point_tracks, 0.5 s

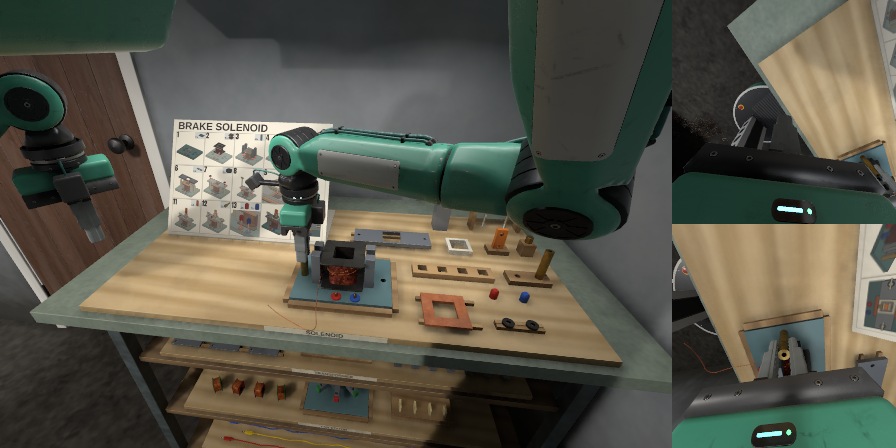R -66 58 618, 0 86 50, 13 -50 86, 15. L -402 16 510, 1 86 51, 75 -34 56, 0. Base. Camera 448, 0 -86 -50
0: (298.8, 197.8, 0.558)
1: (300.2, 256.6, 0.603)
2: (304.0, 246.6, 0.633)
10: (61.0, 163.5, 0.449)
11: (101.4, 230.4, 0.515)
12: (87.0, 234.7, 0.504)
base: (0.000, 0.000, 0.000)

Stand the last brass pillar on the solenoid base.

0: (298.8, 195.6, 0.554)
1: (299.6, 256.4, 0.596)
2: (304.7, 243.1, 0.635)
10: (61.1, 163.5, 0.448)
11: (101.4, 230.4, 0.515)
12: (87.1, 234.7, 0.504)
